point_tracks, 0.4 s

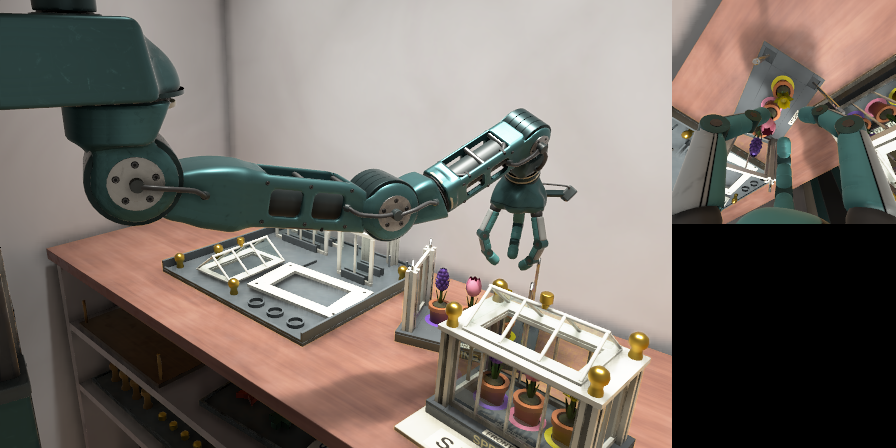R 317 60 1007, -3 95 31, -42 27 -87, 40, tips 0 -28 152, 25 14 153, -25 14 152. Base. Camera 573, 2 -94 -34
0: (518.5, 191.8, 0.969)
1: (511.8, 250.6, 1.033)
2: (507.0, 261.2, 0.981)
3: (0.000, -0.028, 0.152)
4: (0.025, 0.014, 0.153)
5: (-0.025, 0.014, 0.152)
base: (0.000, 0.000, 0.000)

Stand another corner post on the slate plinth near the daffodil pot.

0: (520.1, 180.7, 0.963)
1: (513.2, 240.6, 1.026)
2: (508.4, 250.7, 0.974)
3: (0.000, -0.027, 0.152)
5: (-0.025, 0.015, 0.152)
base: (0.000, 0.000, -0.001)
